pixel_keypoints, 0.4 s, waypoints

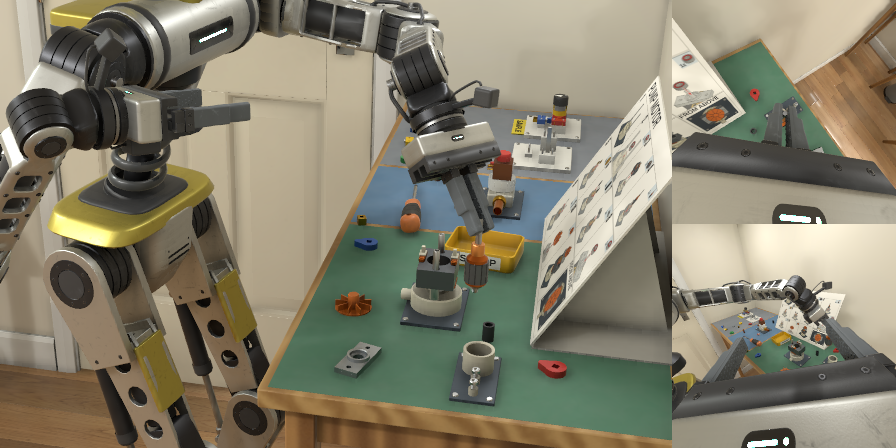R -142 -140 1268, 83 -16 53, 56 23 -80, 110. L 177 0 1338, 34 92 -19, -85 21 -48, 7. Base. Camera 753, 1 -91 -42

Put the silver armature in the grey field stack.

R283337500 L585304547612430549624426547 B500500500
